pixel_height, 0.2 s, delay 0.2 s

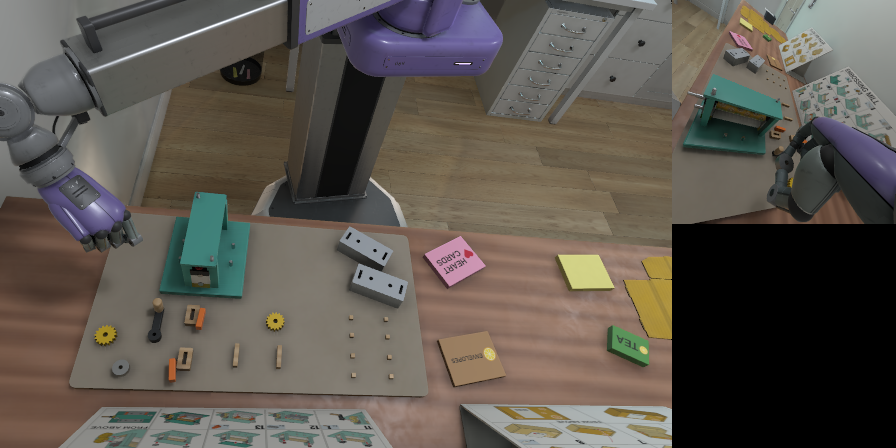R -234 638 385, -1 100 0, 86 1 -51, 1, tips 18 31 104, 19 63 105, 7 32 72, -8 28 65, -17 31 57. Base. Camera 766, 14 81 58, 98 -18 0

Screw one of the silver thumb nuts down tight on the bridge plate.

R182246142497477500499t500506497i502491495m500500499r499501499l500500500 B500500500
